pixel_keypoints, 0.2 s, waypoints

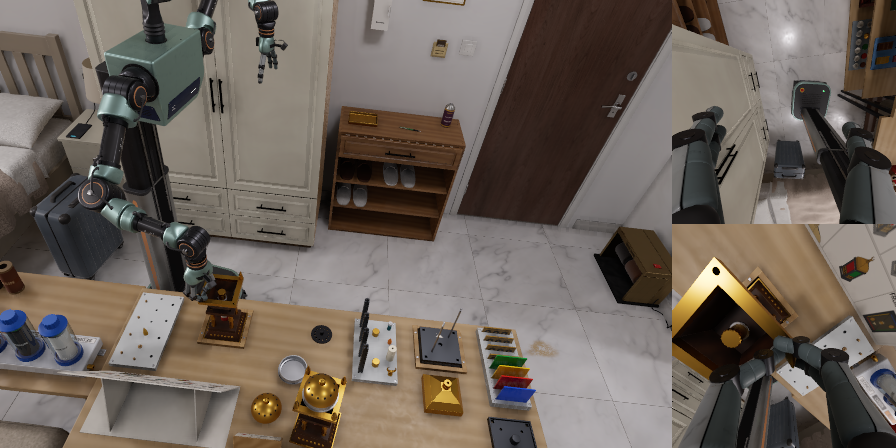R -420 226 1409, -10 75 65, -66 44 -61, 0, tips 0 -6 142, 12 -3 141, -12 11 146. L -280 -616 1820, -9 74 67, -24 64 -73, 126, tips 0 75 145, 12 -74 147, -12 -74 147. Base. Camera 1377, 9 -73 -67

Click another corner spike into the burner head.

R362574508369609508364614508t500522487i500491495m500477489 L430228502424283502437263501 B500500500
